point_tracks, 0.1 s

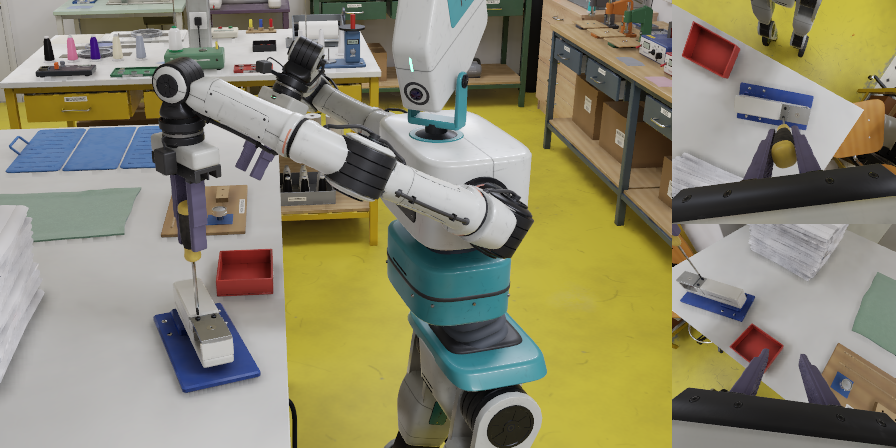R -176 -113 1773, -45 89 7, -53 -32 78, 55. L -230 24 1389, 1 92 40, 65 30 -70, 29. Base. Camera 791, -1 -92 -39
0: (274.9, 114.8, 1.765)
1: (257.4, 172.8, 1.743)
2: (240.6, 162.6, 1.802)
10: (185.2, 167.5, 1.341)
11: (199.4, 242.9, 1.371)
12: (183.3, 233.5, 1.406)
base: (0.000, 0.000, 0.000)

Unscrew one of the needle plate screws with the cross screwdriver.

0: (274.9, 114.8, 1.765)
1: (257.4, 172.7, 1.744)
2: (240.6, 162.6, 1.802)
10: (185.2, 167.5, 1.341)
11: (191.9, 242.1, 1.374)
12: (190.4, 234.7, 1.401)
